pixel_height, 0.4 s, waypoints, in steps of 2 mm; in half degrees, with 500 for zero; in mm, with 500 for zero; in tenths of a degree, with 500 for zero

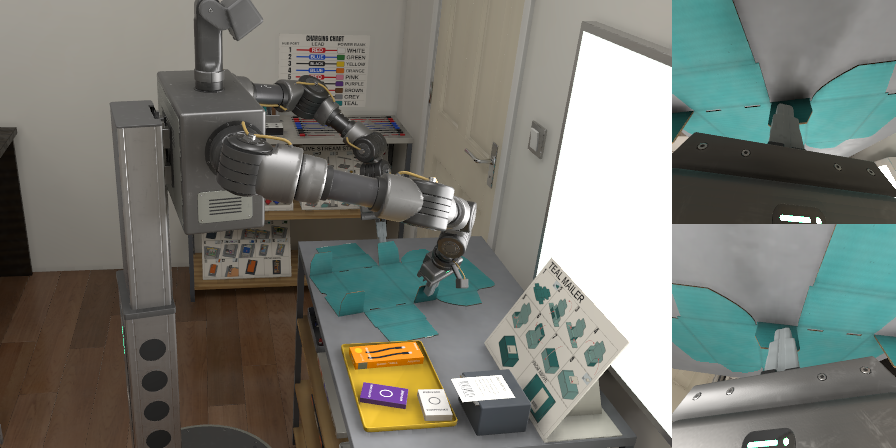R 296 964 1666, -15 92 36, -75 13 -65, 0. L 188 963 1933, 15 92 -36, 99 -14 6, 0. Base. Camera 1821, 2 43 90, 100 -5 0

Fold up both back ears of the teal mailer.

R419282426486500494500 L389251426514500506500 B500500499
